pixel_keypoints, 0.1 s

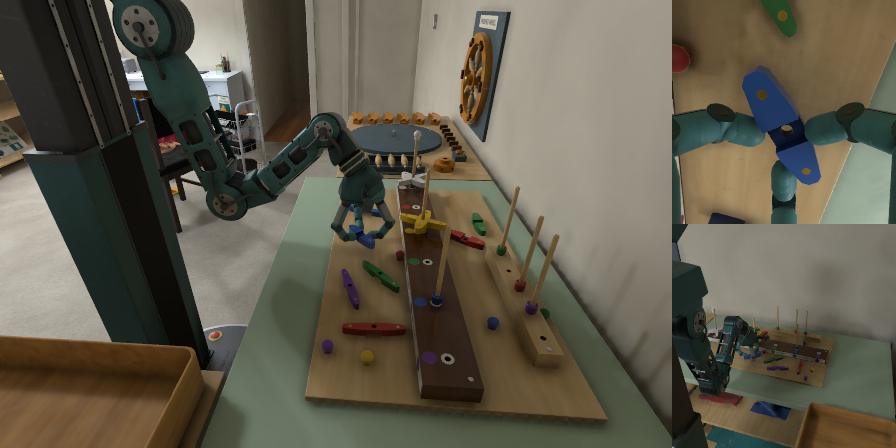R 56 28 805, 4 88 48, -90 -17 39, 31, tips 0 -23 136, 21 12 136, -20 12 136. Base. Camera 476, -1 -86 -51

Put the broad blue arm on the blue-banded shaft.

R524442499532520503517514496t500501499i497498499m502499499 B500500500
